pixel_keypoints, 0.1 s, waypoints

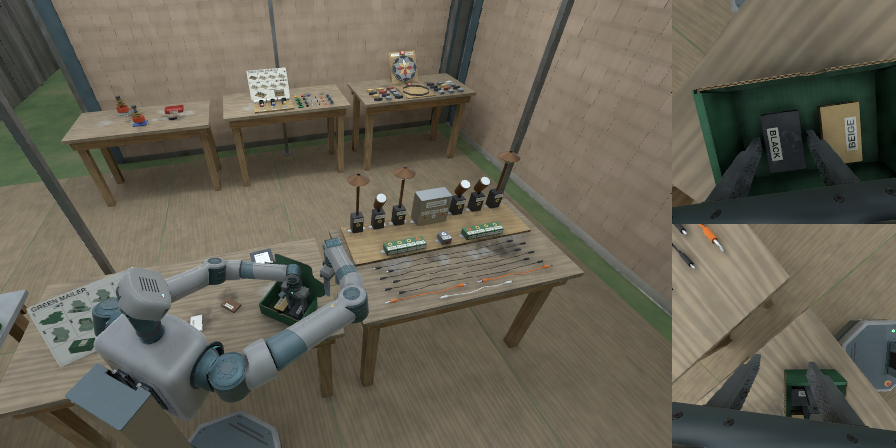R -14 296 1613, 0 77 64, -57 53 -63, 72. L -192 422 1733, 1 76 65, -90 -28 34, 69. Base. Camera 1474, -1 -76 -65

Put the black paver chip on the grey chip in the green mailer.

R496567500501584500490603500 L459602500452618501470630498 B500500500
